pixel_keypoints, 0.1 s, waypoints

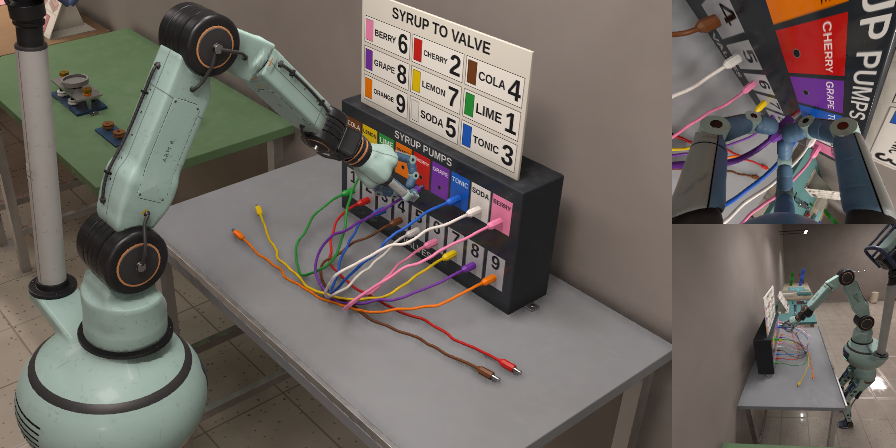R 158 -69 1800, 72 45 53, 69 -32 -65, 9, tips 0 -16 133, 5 3 127, -13 9 133. Base. Camera 1101, 0 -85 -52

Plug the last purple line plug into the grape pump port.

R543412509579456507586450511t500510492i504502505m508488490 B500500500
